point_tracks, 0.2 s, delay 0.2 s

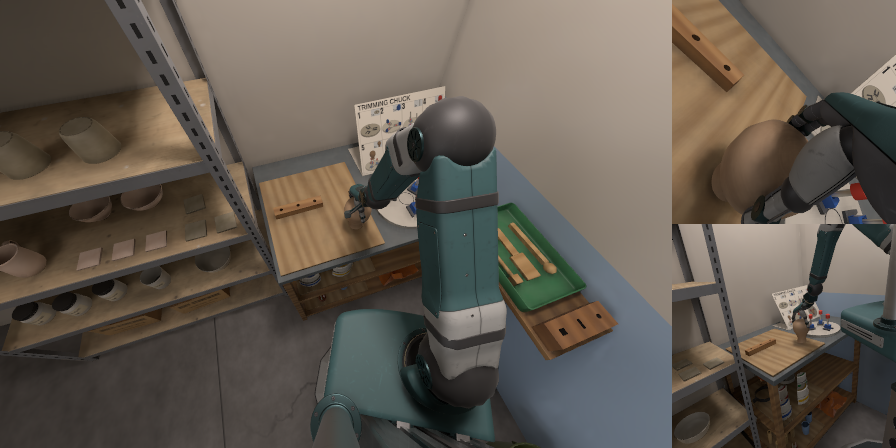R 78 -60 903, 7 51 86, -29 -81 50, 90, tips 15 -7 124, 21 97 125, 4 98 125. Camera 869, 0 -53 -85
0: (356.8, 185.4, 0.800)
1: (362.0, 218.7, 0.875)
2: (351.8, 195.0, 0.930)
3: (0.015, -0.007, 0.124)
4: (0.021, 0.097, 0.125)
5: (0.004, 0.098, 0.125)

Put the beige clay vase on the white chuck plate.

0: (375.1, 163.4, 0.761)
1: (376.5, 199.1, 0.839)
2: (369.3, 178.2, 0.888)
3: (0.016, 0.024, 0.126)
4: (0.021, 0.076, 0.126)
5: (0.004, 0.086, 0.125)
